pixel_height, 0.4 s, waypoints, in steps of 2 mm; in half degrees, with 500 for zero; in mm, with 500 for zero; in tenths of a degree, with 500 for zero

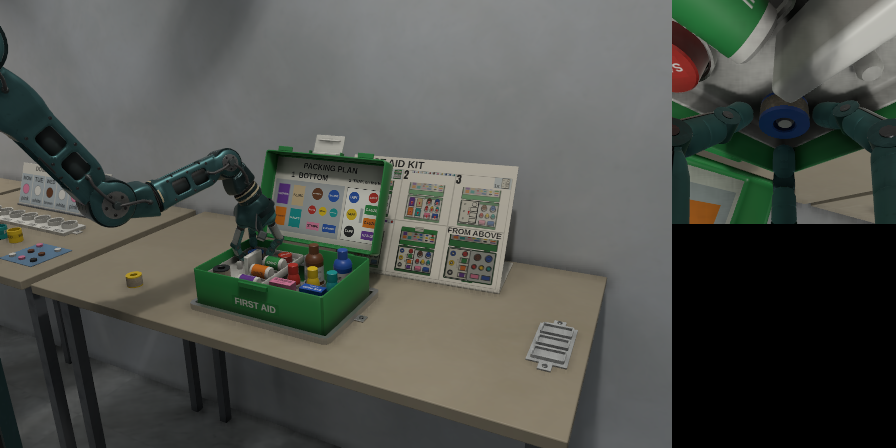R -210 507 1298, -11 92 37, -96 -19 19, 43, tips 0 -36 153, 30 17 154, -17 10 153. Base. Camera 1391, -1 33 94, 100 3 0

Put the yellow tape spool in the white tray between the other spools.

R254243446500500500509t500499499i502501498m484509500 B500500500
